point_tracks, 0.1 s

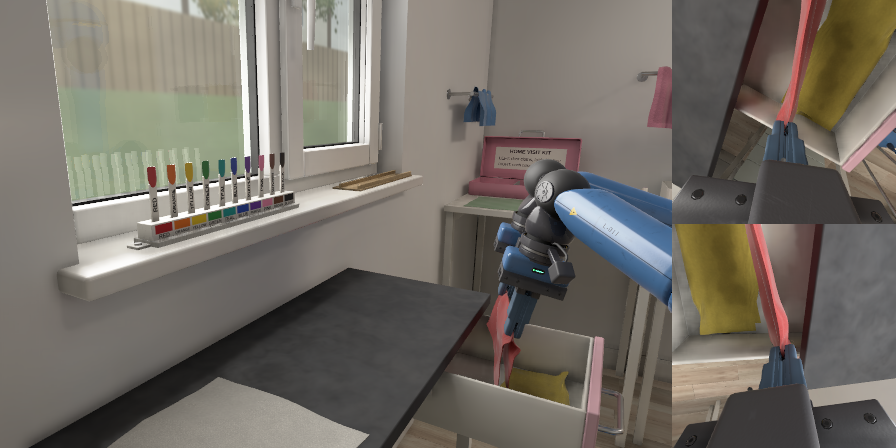R 334 128 920, -22 93 29, -94 -28 21, 4. L 286 166 754, -22 94 28, 94 28 -21, 2. Base. Camera 1163, 0 -97 -23
0: (526.1, 231.4, 0.885)
1: (511.7, 290.1, 0.917)
2: (499.3, 286.3, 0.922)
10: (537.9, 257.8, 0.721)
11: (519.8, 328.3, 0.752)
12: (505.8, 323.8, 0.756)
base: (0.000, 0.000, 0.000)

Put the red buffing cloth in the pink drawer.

0: (521.0, 237.3, 0.891)
1: (508.0, 295.5, 0.923)
2: (496.4, 292.1, 0.928)
10: (528.5, 264.8, 0.727)
11: (511.6, 334.4, 0.759)
12: (499.0, 330.3, 0.764)
